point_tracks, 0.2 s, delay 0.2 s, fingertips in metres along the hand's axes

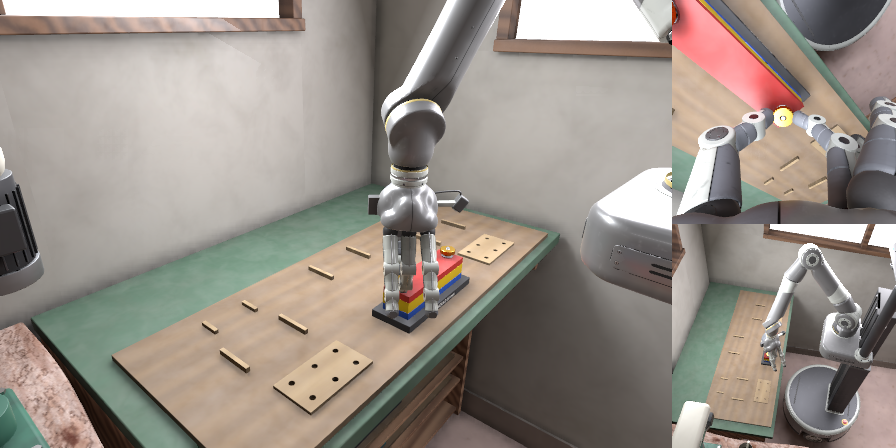R 119 92 817, 0 91 40, 0 40 -91, 23, tips 0 -25 176, 30 114 166, 0 21 178, -30 109 169. Base. Camera 516, 0 -92 -40
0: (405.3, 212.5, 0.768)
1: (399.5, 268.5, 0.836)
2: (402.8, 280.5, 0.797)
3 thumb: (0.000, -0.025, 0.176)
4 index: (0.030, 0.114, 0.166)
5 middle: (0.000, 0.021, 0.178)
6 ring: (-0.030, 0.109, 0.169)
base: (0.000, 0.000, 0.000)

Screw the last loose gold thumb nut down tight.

0: (404.7, 212.7, 0.768)
1: (405.8, 272.0, 0.825)
2: (395.4, 277.1, 0.808)
3 thumb: (0.000, -0.013, 0.172)
4 index: (0.030, 0.101, 0.174)
5 middle: (0.000, 0.004, 0.171)
